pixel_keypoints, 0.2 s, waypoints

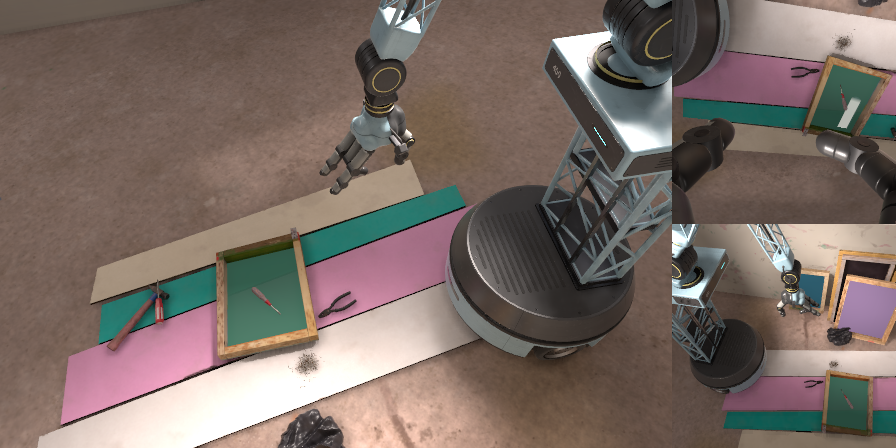R 99 -138 1105, 6 57 82, -91 36 -18, 71, tips 0 -57 176, 30 123 159, 0 38 167, -30 123 159. Camera 1701, -9 -57 -82

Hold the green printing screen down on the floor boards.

R527380529540424526513441527t500509497i500502498m500490493r500502498
